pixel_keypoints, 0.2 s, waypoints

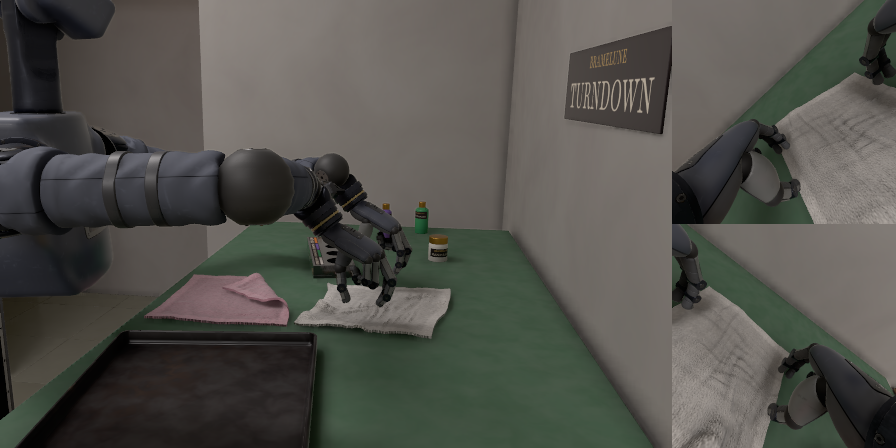R 48 127 1044, 3 98 20, 97 2 -24, 47, tips 15 16 125, 24 78 125, 6 77 126, -10 40 66, -21 39 59. L 94 87 1229, 3 98 20, -97 -2 25, 46, tips 15 -16 124, 24 -77 125, 6 -78 125, -9 -40 66, -21 -39 60. Base. Camera 404, 1 -98 -21

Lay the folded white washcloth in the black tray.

R526526506511624506545626506t500501500i500499500m500500500r500500500l500500500 L548494503534577502562580502t500500500i500500500m500500500l500500500 B500500500
